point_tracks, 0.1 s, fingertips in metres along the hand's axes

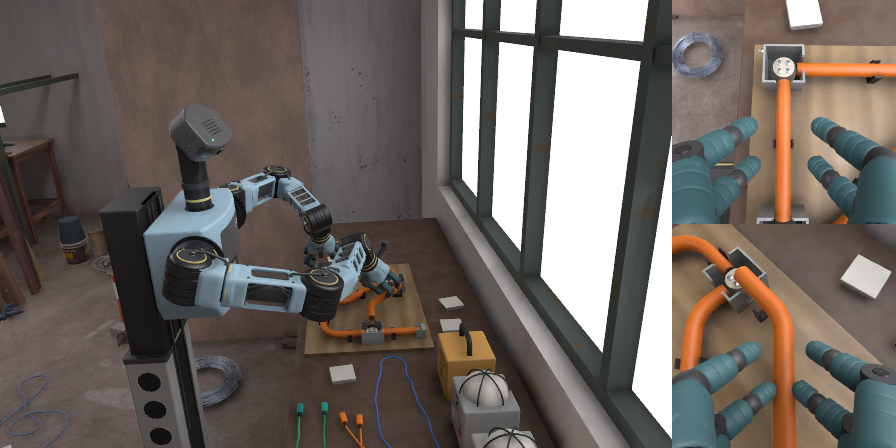R 148 188 1599, 43 59 68, 75 19 -64, 34, tips 19 -26 131, 19 25 131, -19 14 129, -19 -14 129. L -41 119 1725, 5 61 79, 100 -6 -2, 42, tips 19 29 131, 19 -29 131, -19 -28 131, -19 29 131. Base. Camera 832, -6 -93 -35
0: (369.5, 265.3, 1.517)
1: (378.1, 284.7, 1.616)
2: (393.1, 289.7, 1.581)
3 thumb: (0.019, -0.026, 0.131)
4 index: (0.019, 0.025, 0.131)
5 middle: (-0.019, 0.014, 0.129)
6 ring: (-0.019, -0.014, 0.129)
10: (319.4, 238.1, 1.631)
11: (332.0, 260.1, 1.725)
12: (312.4, 261.2, 1.726)
13 thumb: (0.019, 0.029, 0.131)
14 index: (0.019, -0.029, 0.131)
15 middle: (-0.019, -0.028, 0.131)
16 ring: (-0.019, 0.029, 0.131)
base: (0.000, 0.000, 0.000)

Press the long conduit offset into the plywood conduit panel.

0: (369.4, 266.9, 1.518)
1: (377.9, 286.2, 1.618)
2: (393.0, 291.2, 1.583)
5 middle: (-0.019, 0.001, 0.123)
6 ring: (-0.019, -0.001, 0.123)
10: (319.4, 238.2, 1.631)
11: (332.0, 260.1, 1.725)
12: (312.4, 261.2, 1.726)
15 middle: (-0.019, -0.029, 0.131)
